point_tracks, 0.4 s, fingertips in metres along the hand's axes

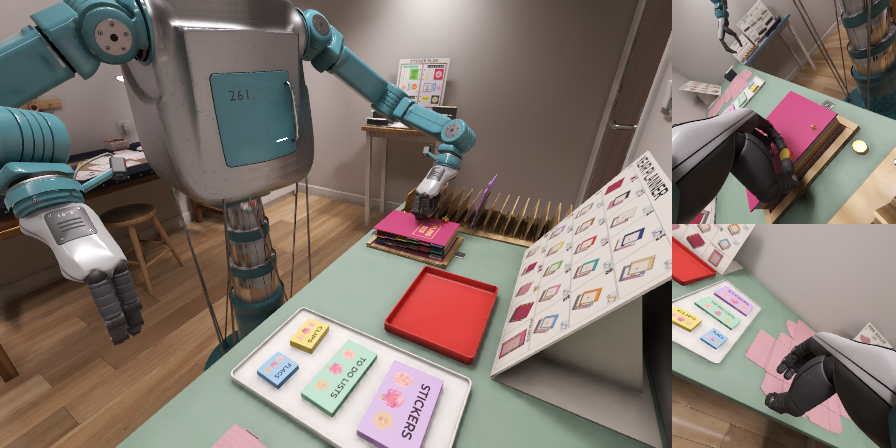R -252 109 393, 2 90 44, 73 29 -63, 33, tips 15 23 124, 21 71 125, 4 71 125. L 233 -13 873, 3 89 45, 67 -35 66, 4, tips 17 -32 106, 19 -60 108, 7 -44 68. Base. Camera 427, -2 -90 -44
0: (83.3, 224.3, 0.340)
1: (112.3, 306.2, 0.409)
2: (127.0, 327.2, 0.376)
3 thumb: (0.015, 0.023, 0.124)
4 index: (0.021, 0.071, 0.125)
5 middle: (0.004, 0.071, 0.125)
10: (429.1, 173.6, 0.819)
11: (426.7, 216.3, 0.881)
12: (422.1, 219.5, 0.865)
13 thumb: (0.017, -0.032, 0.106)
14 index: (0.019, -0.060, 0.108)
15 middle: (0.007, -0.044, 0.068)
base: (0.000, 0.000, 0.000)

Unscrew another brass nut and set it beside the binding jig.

0: (83.2, 223.9, 0.340)
1: (112.1, 305.9, 0.409)
2: (126.8, 327.0, 0.376)
3 thumb: (0.015, 0.022, 0.124)
5 middle: (0.004, 0.072, 0.126)
10: (428.7, 173.3, 0.822)
11: (422.5, 216.1, 0.884)
12: (425.5, 219.3, 0.866)
13 thumb: (0.018, -0.041, 0.103)
14 index: (0.020, -0.051, 0.103)
15 middle: (0.007, -0.044, 0.063)
